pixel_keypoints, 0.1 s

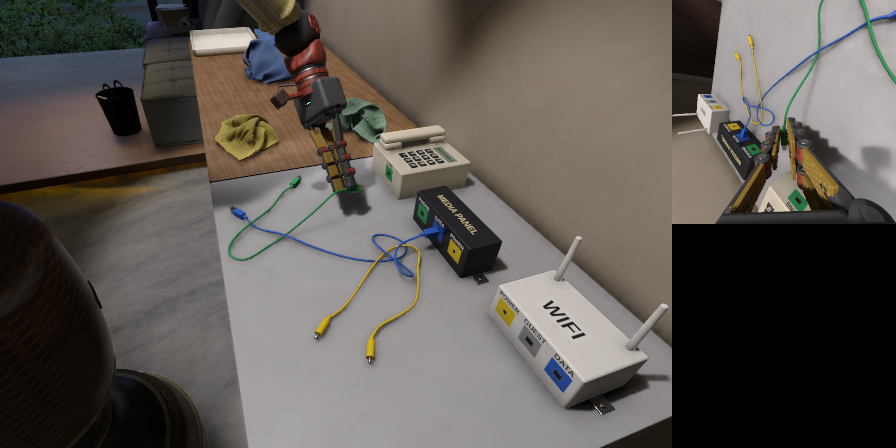R 17 -82 715, 31 95 6, -58 14 80, 10. Camera 1175, 1 -78 -63

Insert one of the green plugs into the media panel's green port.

R492357518519440494512447489
